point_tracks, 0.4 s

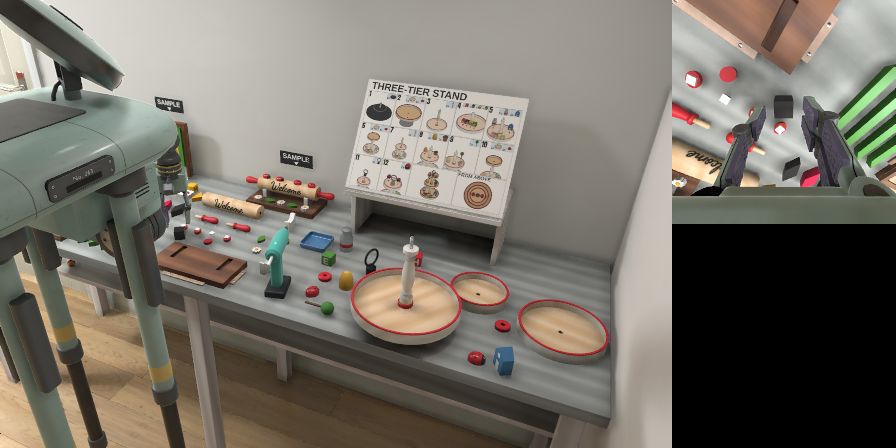R -456 -17 1541, -2 87 49, -99 7 -16, 47. Base. Camera 816, 1 -87 -49
0: (170.3, 178.9, 1.481)
1: (187.9, 216.2, 1.546)
2: (163.9, 217.8, 1.535)
base: (0.000, 0.000, 0.000)

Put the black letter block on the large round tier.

0: (172.5, 192.1, 1.502)
1: (189.9, 228.6, 1.565)
2: (166.2, 230.3, 1.555)
